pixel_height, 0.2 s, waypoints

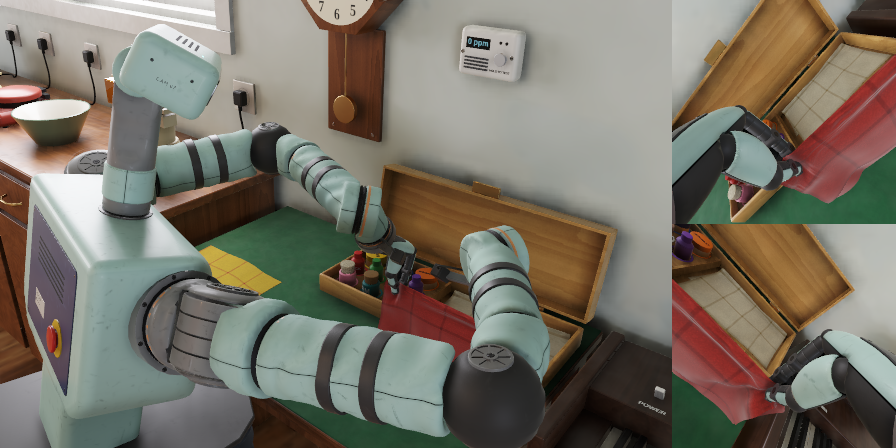R 259 579 791, 0 100 0, 66 0 75, 0, tips 12 31 105, 18 41 105, 3 40 105. L 109 580 922, 0 100 0, -66 0 -75, 0, tips 13 -32 104, 19 -40 105, 4 -37 105. Base. Camera 733, 0 45 89, 100 0 0

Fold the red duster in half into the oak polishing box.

R512324150500500499501t505534481i497478488m501489493 L407280149499500500500t504471485i496522487m501510494 B500500500
